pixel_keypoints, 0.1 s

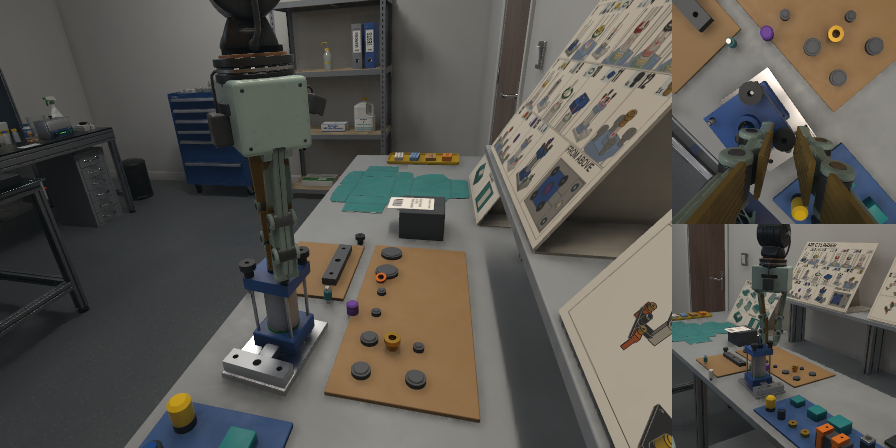R -78 48 537, 6 91 42, 43 36 -83, 24. Camera 1248, -5 -91 -42

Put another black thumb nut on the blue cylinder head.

R434430503439538514451565492
